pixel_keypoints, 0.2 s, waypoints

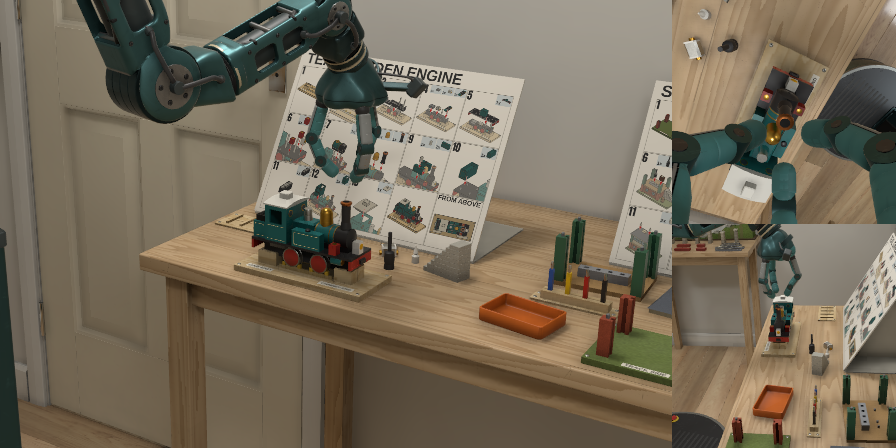R 19 -80 1590, -2 94 33, -60 26 -75, 30, tips 0 -23 152, 20 12 152, -20 12 152. Base. Camera 1433, 2 -94 -33

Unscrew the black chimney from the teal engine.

R514291499522409498503419501t500500500i500500500m500500500 B500500500
